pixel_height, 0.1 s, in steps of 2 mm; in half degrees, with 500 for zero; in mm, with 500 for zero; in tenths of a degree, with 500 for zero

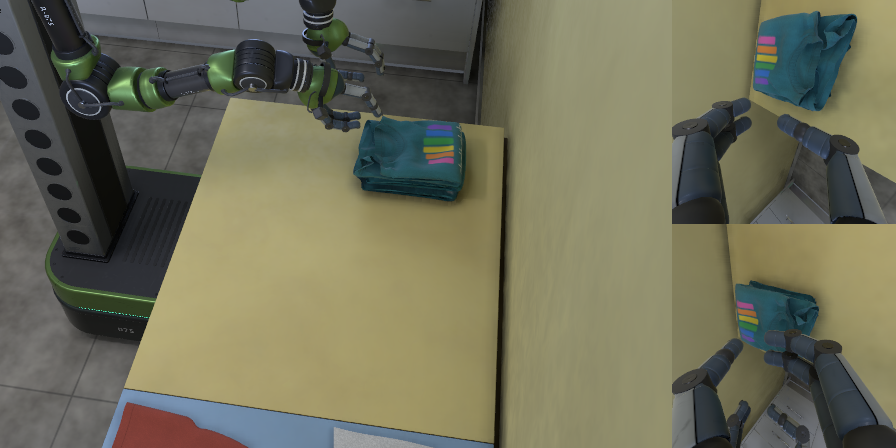R 34 1057 1120, 53 85 2, -84 53 -10, 25, tips 0 -55 146, 12 -11 137, -12 -15 136. L 55 1052 1254, 64 74 -22, -76 65 -1, 29, tips 0 2 137, 12 -44 147, -12 -44 147. Base. Camera 1994, 0 77 63, 100 0 0

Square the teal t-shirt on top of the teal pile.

R354125466500498499519t500508500i500536510m500537511 L362079469501502500511t500525509i500508500m500508500 B500500500
